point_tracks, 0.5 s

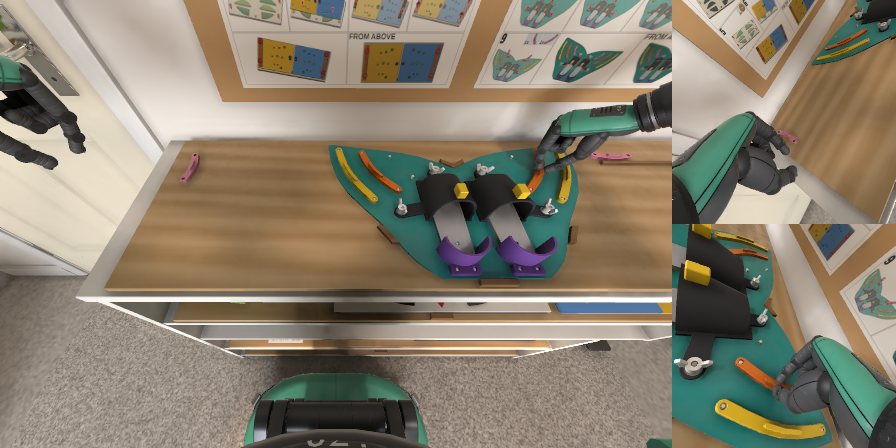R 428 -120 504, -2 55 84, -80 -51 31, 0, tips 15 37 124, 16 54 125, 6 45 63, -10 43 56, -22 42 50. L -344 -91 306, -1 57 82, -52 70 -49, 8, tips 15 -30 124, 16 -63 126, 7 -44 74, -10 -40 66, -21 -39 60. Base. Head 0 43. Camera 385, 0 -57 -82
0: (597.0, 109.9, 0.404)
1: (548.8, 166.5, 0.501)
2: (538.4, 162.2, 0.508)
3: (0.015, 0.037, 0.124)
4: (0.016, 0.054, 0.125)
5: (0.006, 0.045, 0.063)
6: (-0.010, 0.043, 0.056)
7: (-0.022, 0.042, 0.050)
10: (-72.2, 33.1, 0.208)
11: (45.9, 155.7, 0.299)
12: (69.9, 143.4, 0.313)
13: (0.015, -0.030, 0.124)
14: (0.016, -0.063, 0.126)
15: (0.007, -0.044, 0.074)
16: (-0.010, -0.040, 0.066)
17: (-0.021, -0.039, 0.060)
base: (0.000, 0.000, 0.000)
head: (0.000, 0.748)

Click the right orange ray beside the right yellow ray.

0: (588.8, 118.7, 0.417)
1: (543.6, 172.2, 0.515)
2: (533.5, 168.0, 0.521)
3: (0.016, 0.048, 0.121)
4: (0.017, 0.046, 0.122)
6: (-0.010, 0.044, 0.055)
10: (-70.7, 33.1, 0.208)
11: (46.8, 155.4, 0.300)
12: (70.4, 143.3, 0.313)
13: (0.015, -0.030, 0.125)
17: (-0.022, -0.039, 0.059)
head: (0.000, 0.746)
